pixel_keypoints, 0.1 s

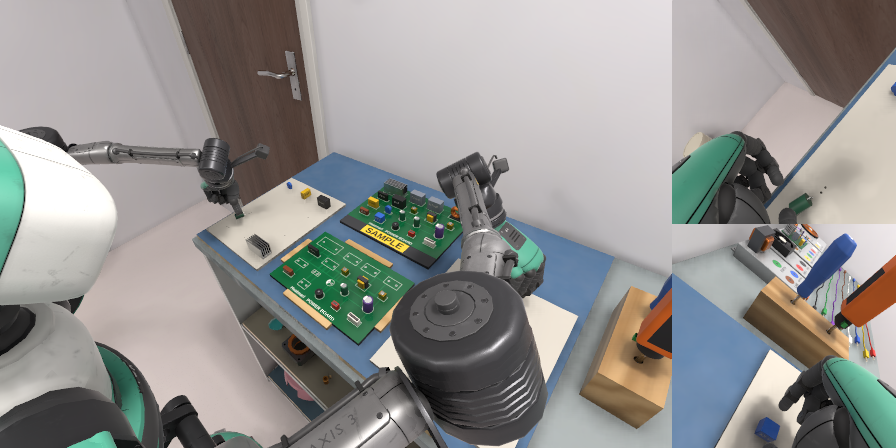R 302 106 591, 10 76 64, 72 39 -57, 21, tips 15 21 124, 15 71 125, 7 44 74, -10 40 66, -21 39 59. L -256 -39 860, 10 76 64, 49 52 -70, 12, tips 17 -27 106, 18 -66 107, 6 -44 74, -10 -40 66, -21 -39 60. Base. Camera 551, -10 -76 -64

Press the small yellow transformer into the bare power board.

R687513500657579502683598497t500500500i500500500m500500500r500500500l500500500 L386418505402483501398472507t500500500i500500500m500500500r500500500l500500500 B500500500
